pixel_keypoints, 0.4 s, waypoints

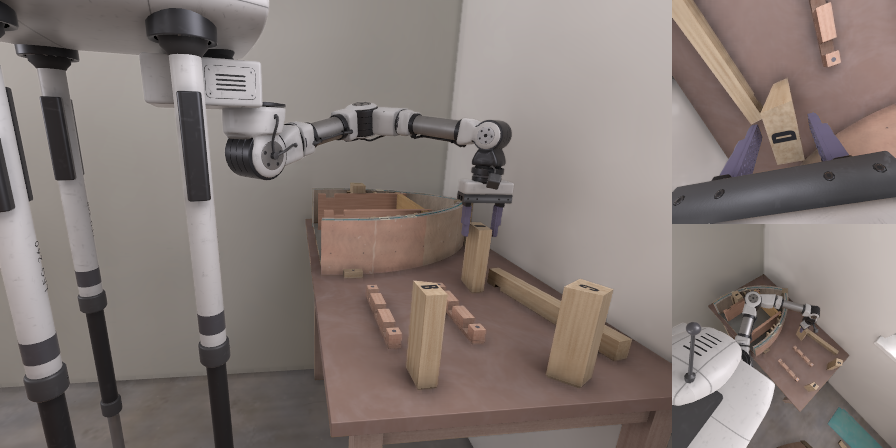R 345 17 853, -2 96 27, -100 -2 -1, 58. Base. Camera 386, 2 -96 -27

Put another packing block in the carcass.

R648435500648509500634509500 B500500500
